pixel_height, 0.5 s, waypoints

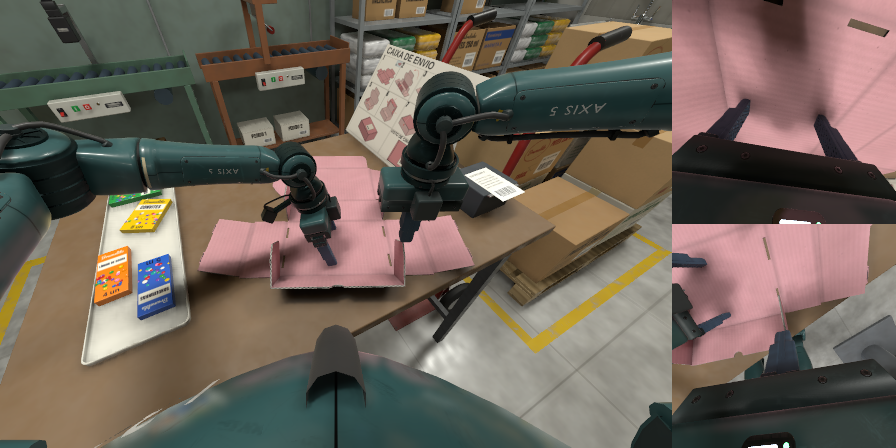R 119 320 291, 0 100 2, 100 0 1, 0. L -11 434 368, 28 96 1, -2 0 100, 90. Base. Head 0 46. Camera 451, 0 71 70, 100 0 0

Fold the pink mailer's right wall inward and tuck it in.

R391188125513500500500 L330248000501502501500 B500500500
